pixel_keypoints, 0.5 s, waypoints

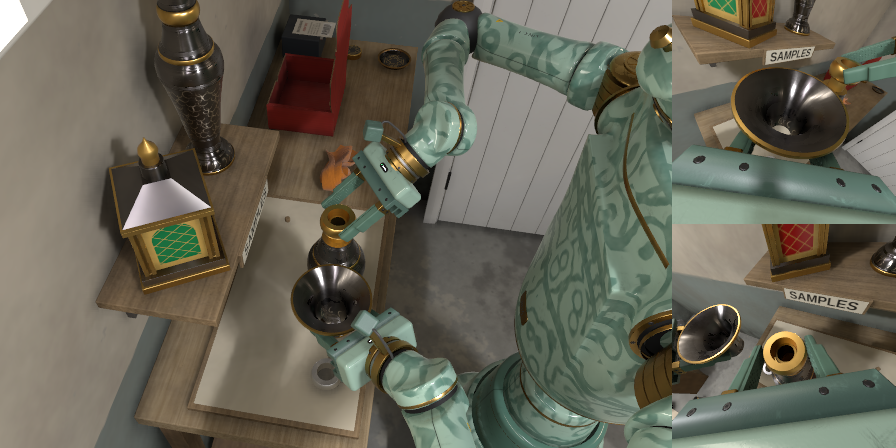R 5 -9 885, -74 62 25, -41 -72 56, 57. L -4 135 834, -55 -32 77, 80 -46 38, 56. Base. Camera 1816, 2 -62 -78

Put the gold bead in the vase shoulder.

R559430522511526525493481517 L546697500514619497479653502 B500500500
